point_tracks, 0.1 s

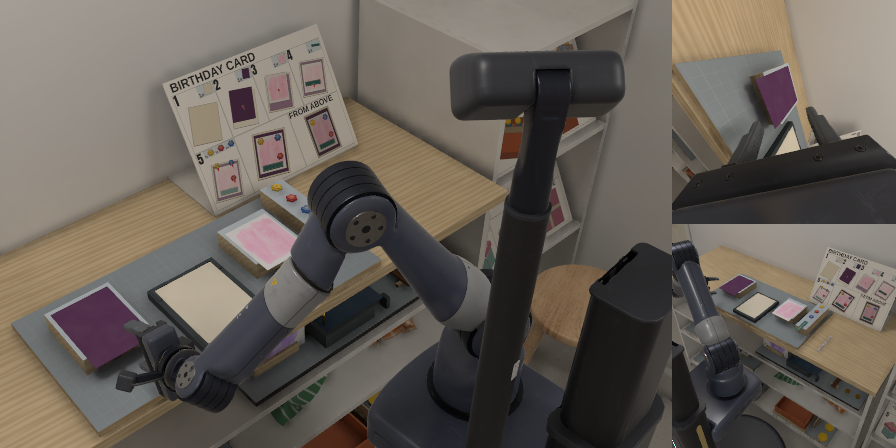R -318 198 1370, -60 -12 79, -26 -90 -35, 64. Base. Camera 1152, 0 -77 -64
0: (172.6, 363.8, 1.275)
1: (147.9, 366.5, 1.384)
2: (130.2, 322.8, 1.355)
base: (0.000, 0.000, 0.000)

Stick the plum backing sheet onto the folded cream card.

0: (171.4, 378.4, 1.311)
1: (142.7, 370.1, 1.418)
2: (128.4, 329.7, 1.379)
